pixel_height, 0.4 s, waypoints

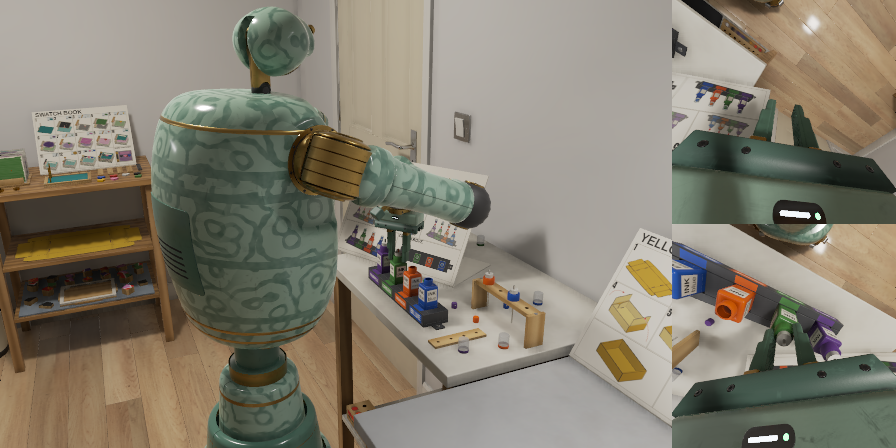R 139 590 1431, -1 100 1, -86 -1 51, 25. L -75 514 1732, 1 100 -1, -70 1 72, 24. Base. Camera 691, -1 33 94, 100 3 0

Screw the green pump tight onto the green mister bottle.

R397254102500503500519 L314193177 B500500500
